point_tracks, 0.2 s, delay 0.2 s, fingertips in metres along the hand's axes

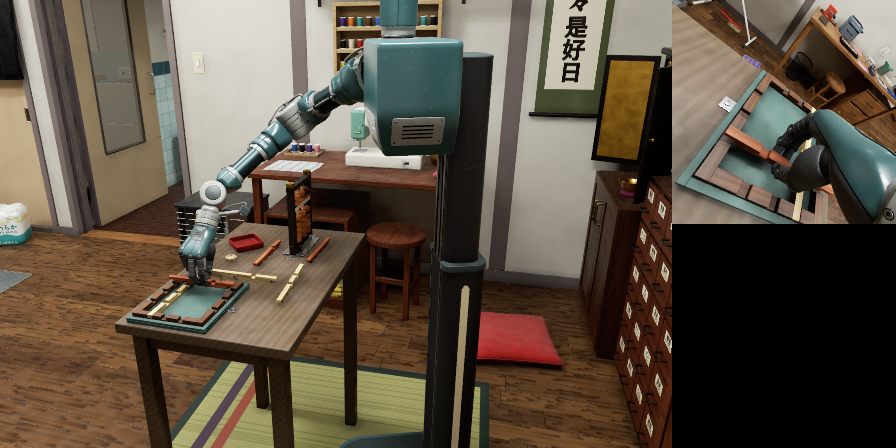R -343 145 1439, 1 94 35, -32 33 -89, 8, tips 15 35 124, 24 57 126, 6 58 125, -10 43 56, -22 42 51. Base. Camera 1440, -2 -94 -35
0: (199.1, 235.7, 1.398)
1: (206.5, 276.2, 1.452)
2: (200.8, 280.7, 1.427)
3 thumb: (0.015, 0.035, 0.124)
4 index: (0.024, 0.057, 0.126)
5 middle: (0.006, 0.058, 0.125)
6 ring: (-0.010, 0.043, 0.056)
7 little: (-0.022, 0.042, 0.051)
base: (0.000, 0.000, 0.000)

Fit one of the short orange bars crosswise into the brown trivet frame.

0: (199.5, 239.8, 1.402)
1: (206.0, 280.7, 1.453)
2: (201.9, 284.0, 1.435)
3 thumb: (0.016, 0.043, 0.122)
4 index: (0.023, 0.053, 0.124)
5 middle: (0.006, 0.055, 0.124)
6 ring: (-0.011, 0.042, 0.056)
